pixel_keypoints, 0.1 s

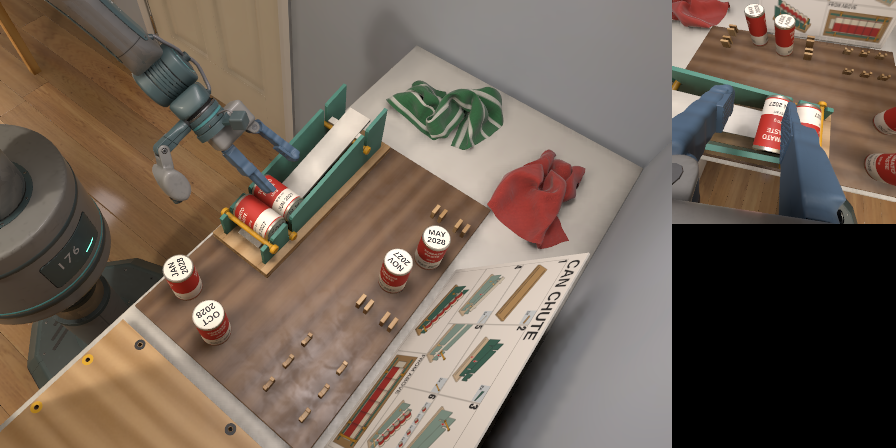R -121 -73 894, 61 66 45, -63 74 -24, 59. Base. Camera 885, 5 -51 -86

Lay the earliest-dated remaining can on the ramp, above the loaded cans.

R392360480455414479418465477 B500500500
